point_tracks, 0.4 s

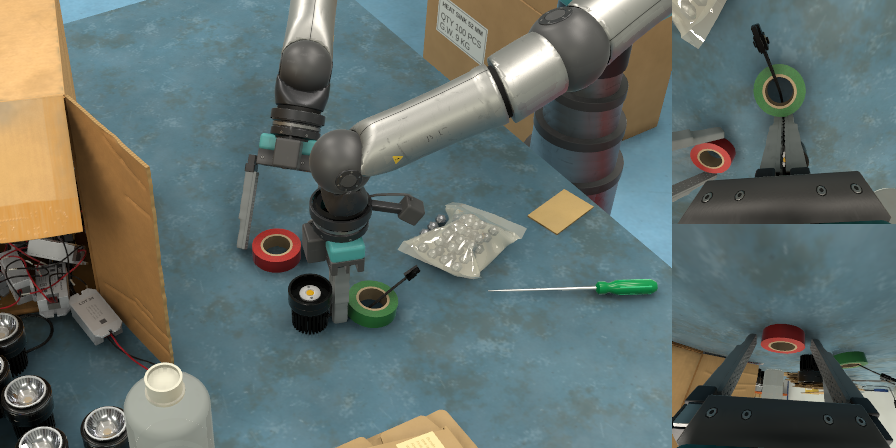R -74 27 1427, -15 99 2, 98 16 -14, 80. L 3 103 1351, -1 74 67, 22 66 -72, 2. Camera 1000, 2 -74 -67
0: (291.6, 151.1, 1.424)
1: (239.3, 238.1, 1.434)
2: (315.4, 250.5, 1.420)
10: (339.1, 235.0, 1.270)
11: (339.6, 314.8, 1.343)
12: (335.4, 301.6, 1.359)

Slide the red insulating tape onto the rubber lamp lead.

0: (291.9, 151.1, 1.425)
1: (254.6, 240.5, 1.432)
2: (300.2, 248.0, 1.423)
10: (339.1, 235.0, 1.270)
11: (339.4, 314.0, 1.344)
12: (335.7, 302.2, 1.358)
